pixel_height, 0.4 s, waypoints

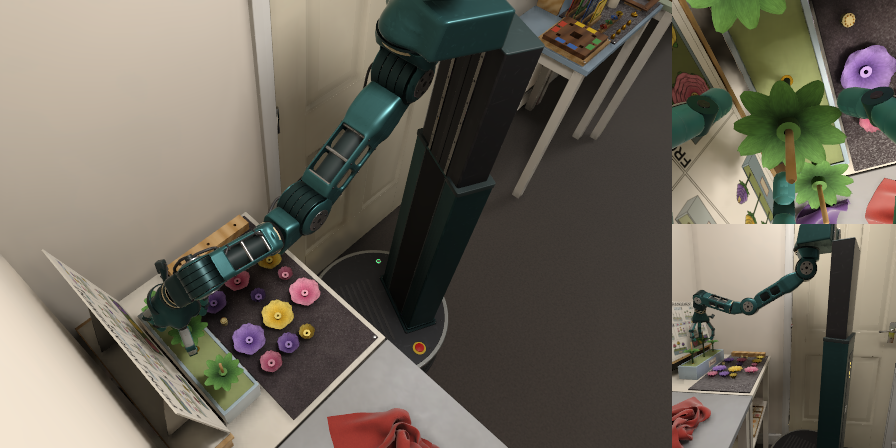R -273 1064 475, 0 100 0, 100 0 -8, 83, tips 0 -50 153, 44 25 153, -43 25 152. Base. Camera 1249, 4 81 58, 100 -5 0

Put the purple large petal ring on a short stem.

R189317209500505500500t500500500i499499500m500500500
